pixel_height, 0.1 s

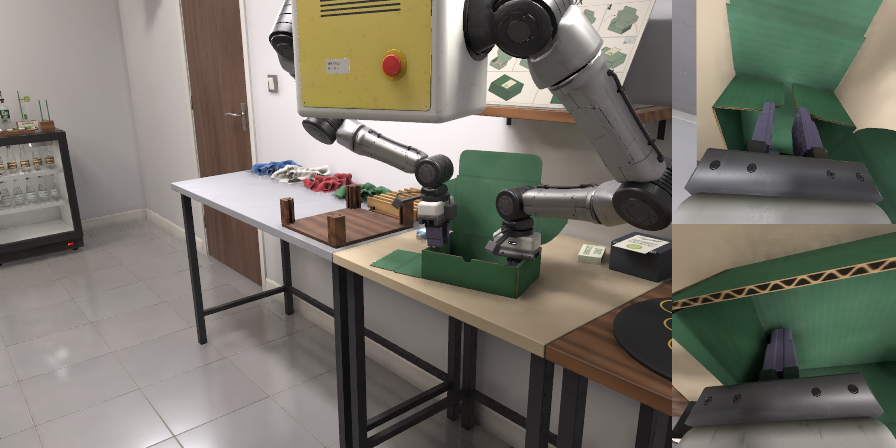R 397 516 1246, 2 100 -1, -81 2 59, 0. L 236 461 1359, 6 100 -5, 59 0 81, 25. Base. Camera 540, -1 29 96, 100 4 0

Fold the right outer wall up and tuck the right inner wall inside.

R514279013501500502501 L441242073500500499505 B500500500
